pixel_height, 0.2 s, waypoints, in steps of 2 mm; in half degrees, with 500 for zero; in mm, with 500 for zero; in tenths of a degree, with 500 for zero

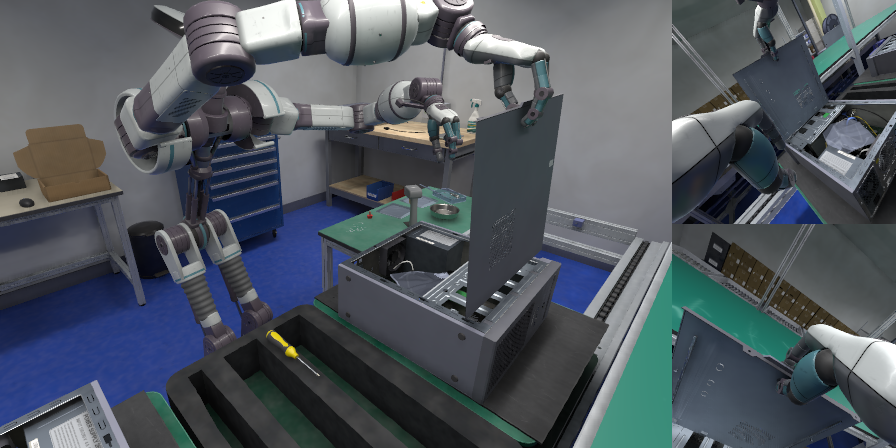R 354 108 721, 21 95 -24, 62 -32 -71, 0, tips 22 50 152, 31 65 154, 6 67 154. L 328 276 1108, 10 94 -33, -30 34 89, 24, tips 21 -27 153, 22 -89 155, 9 -54 93. Base. Camera 1496, 0 41 91, 100 1 0

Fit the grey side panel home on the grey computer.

R522117693500500499500t503532485i497477488m500487493 L444154610500500500499t500500500i500500500m500500500 B500500500
